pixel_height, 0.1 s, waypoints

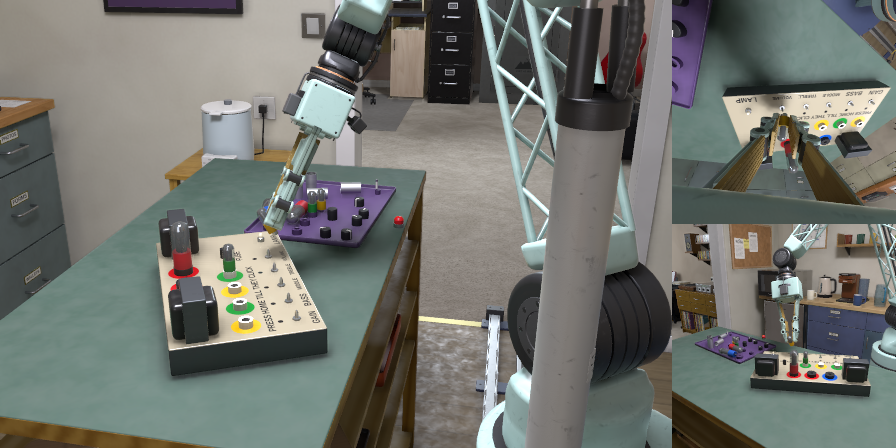R -109 467 1240, -40 88 -25, 15 -20 -97, 19. Base. Camera 595, 0 37 93, 100 1 0

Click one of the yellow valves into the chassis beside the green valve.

R264224126500487524481 B500500500
